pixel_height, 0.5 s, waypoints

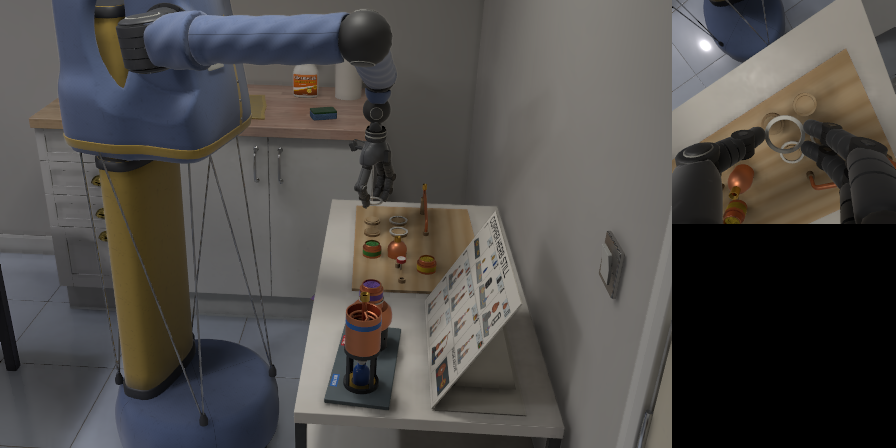R 124 880 2016, 1 100 0, 62 -1 78, 47, tips 0 -36 176, 15 34 178, -15 34 178. Base. Camera 994, 1 43 90, 100 -2 0

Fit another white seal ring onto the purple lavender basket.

R373212155500490501485t500503499i500498500m500498500 B500500500
